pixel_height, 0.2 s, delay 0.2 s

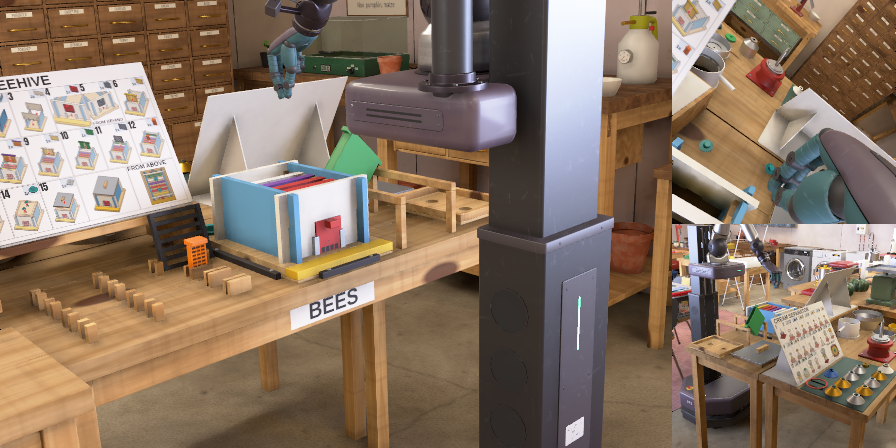R -108 205 1659, -2 100 2, -65 -3 76, 0, tips 15 45 124, 24 51 125, 6 51 125, -10 40 64, -21 39 58. Base. Camera 501, -1 28 96, 100 5 0

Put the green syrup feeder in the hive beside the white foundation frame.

R300097280491497512537t500474501i501522500m501521501r500500501l500500502 B500500500
